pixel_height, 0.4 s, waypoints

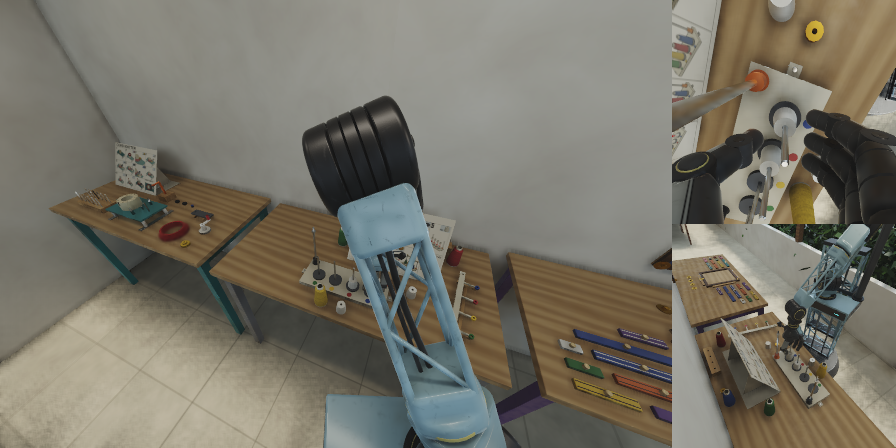R 146 736 551, -1 100 0, -9 0 -100, 48, tips 0 -37 175, 30 34 178, 0 35 178, -30 34 178. Base. Camera 827, 0 64 77, 100 0 0

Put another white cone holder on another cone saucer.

R367270153500483500502t500500500i500501500m500501500r500501500 B500500500
